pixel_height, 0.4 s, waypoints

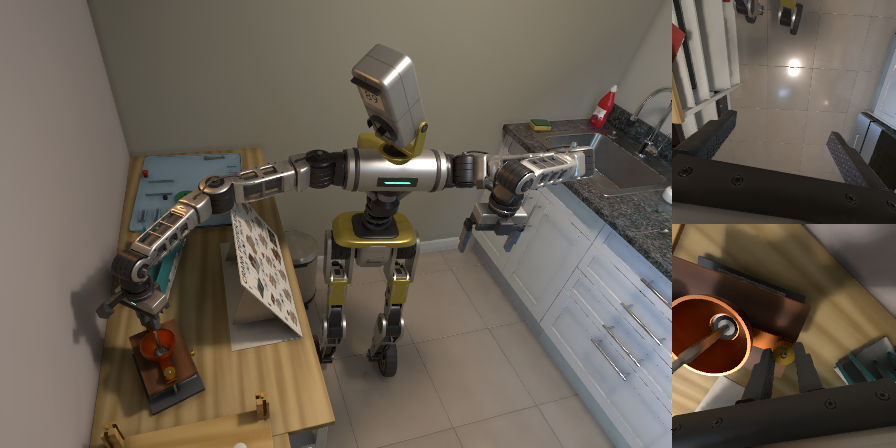R -387 921 637, 0 100 0, -92 0 40, 24. L 430 703 758, 0 100 0, 100 0 10, 110. Base. Camera 1047, 5 66 75, 100 -8 0

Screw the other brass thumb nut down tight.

R149322125499605500497 L484245343 B500500500
